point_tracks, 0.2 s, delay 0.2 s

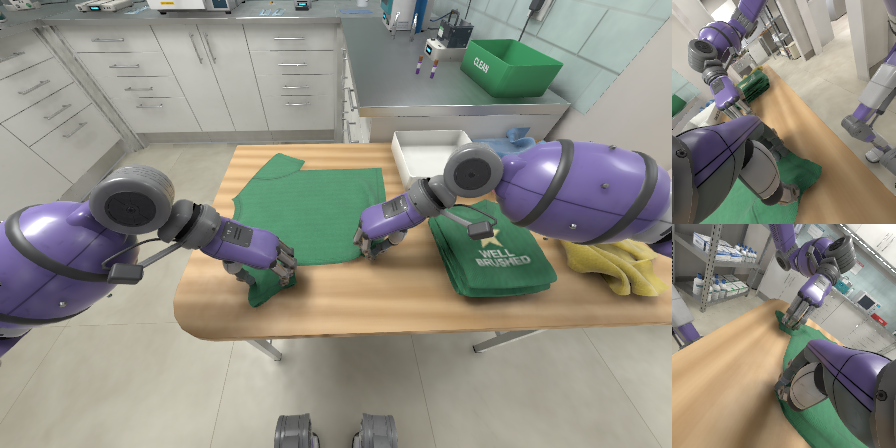R 80 57 452, -3 62 79, -100 1 -5, 0, tips 16 51 120, 22 55 125, 4 57 125, -12 50 122. L -128 100 409, 0 63 78, -100 3 -2, 43, tips 15 -18 124, 21 -76 125, 4 -77 125, -13 -76 122. Base. Head 0 52. Camera 1205, 0 -62 -78
0: (387.1, 212.1, 0.358)
1: (379.3, 251.0, 0.453)
2: (369.5, 251.2, 0.452)
3: (0.016, 0.051, 0.120)
4: (0.022, 0.055, 0.125)
5: (0.004, 0.057, 0.125)
6: (-0.012, 0.050, 0.122)
10: (243.8, 240.6, 0.316)
11: (247.4, 278.3, 0.409)
12: (282.1, 277.1, 0.410)
13: (0.015, -0.018, 0.124)
14: (0.021, -0.076, 0.125)
15: (0.004, -0.077, 0.125)
16: (-0.013, -0.076, 0.122)
base: (0.000, 0.000, 0.000)
head: (-0.002, 0.902)

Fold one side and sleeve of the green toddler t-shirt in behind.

0: (386.8, 212.7, 0.359)
1: (379.2, 251.5, 0.454)
2: (369.4, 251.7, 0.453)
3: (0.017, 0.054, 0.119)
4: (0.020, 0.047, 0.122)
5: (0.005, 0.051, 0.123)
6: (-0.012, 0.051, 0.122)
10: (245.2, 240.6, 0.319)
11: (248.1, 278.0, 0.412)
12: (283.3, 276.8, 0.413)
13: (0.015, -0.017, 0.124)
14: (0.021, -0.077, 0.125)
15: (0.004, -0.076, 0.125)
